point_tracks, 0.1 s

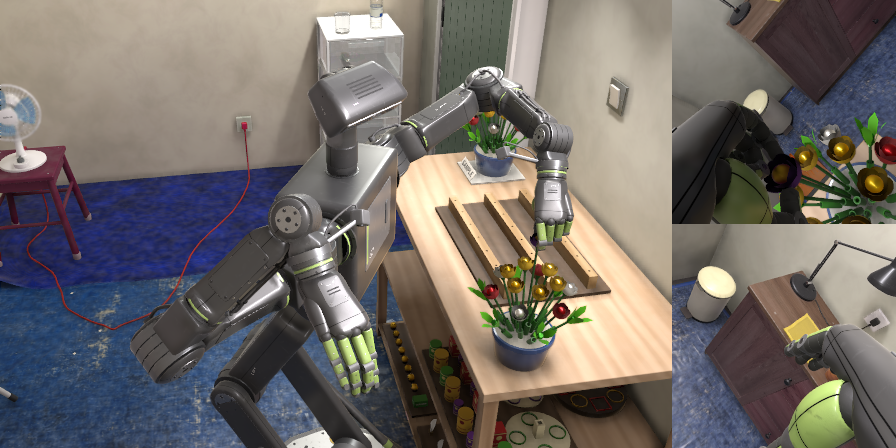R 16 197 1030, 1 85 53, 57 43 -70, 96, tips 15 -12 123, 21 106 124, 4 106 125, -13 107 122, -28 104 102. L 429 43 1483, 3 84 54, 14 -53 83, 15, tips 17 -24 106, 17 -66 108, 7 -43 73, -10 -40 65, -22 -39 58. Base. Camera 1149, -2 -85 -53
0: (345.7, 292.0, 0.966)
1: (323.7, 335.5, 1.070)
2: (369.5, 380.5, 0.989)
3: (0.015, -0.012, 0.123)
4: (0.021, 0.106, 0.124)
5: (0.004, 0.106, 0.125)
6: (-0.013, 0.107, 0.122)
7: (-0.028, 0.104, 0.102)
10: (545.5, 194.0, 1.419)
11: (537.1, 238.6, 1.497)
12: (538.9, 247.9, 1.468)
13: (0.017, -0.024, 0.106)
14: (0.017, -0.066, 0.108)
15: (0.007, -0.043, 0.073)
16: (-0.010, -0.040, 0.065)
17: (-0.022, -0.039, 0.058)
base: (0.000, 0.000, 0.000)

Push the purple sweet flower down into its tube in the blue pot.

0: (345.5, 292.6, 0.966)
1: (323.5, 336.0, 1.070)
2: (369.2, 381.0, 0.989)
10: (543.9, 202.2, 1.428)
11: (535.7, 246.0, 1.507)
12: (537.4, 255.3, 1.478)
14: (0.017, -0.065, 0.108)
